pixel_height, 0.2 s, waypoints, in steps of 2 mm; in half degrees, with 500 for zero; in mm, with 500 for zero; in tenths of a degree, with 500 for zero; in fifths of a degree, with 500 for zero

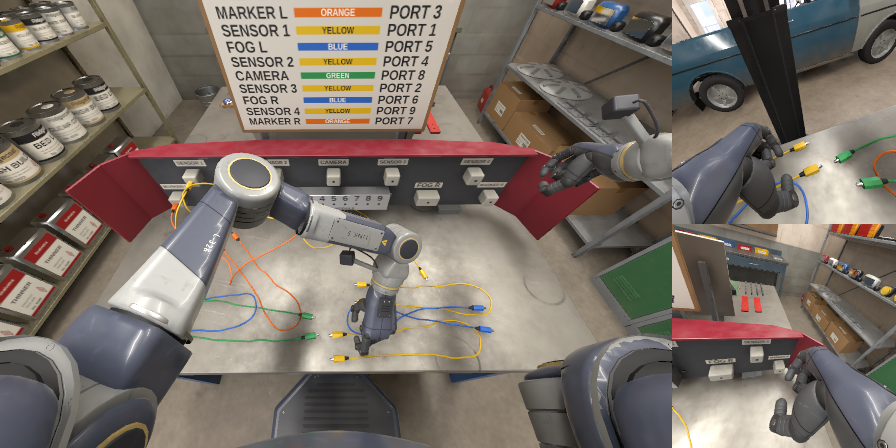R 425 338 372, -33 92 19, 52 1 86, 16, tips 17 25 106, 17 68 107, 7 44 74, -10 40 66, -21 39 59. L 41 582 140, -38 92 -3, -7 0 100, 15, tips 17 -26 106, 17 -68 108, 6 -43 74, -10 -40 66, -21 -39 60. Base. Head 0 52. Camera 1435, 0 79 61, 100 0 0

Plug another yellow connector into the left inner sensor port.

R544181550501497499499i500500500m500500500r500500500l500500499 L354329424500500499501i500500500m500500499r500500500l501500499 B500500500 E499500
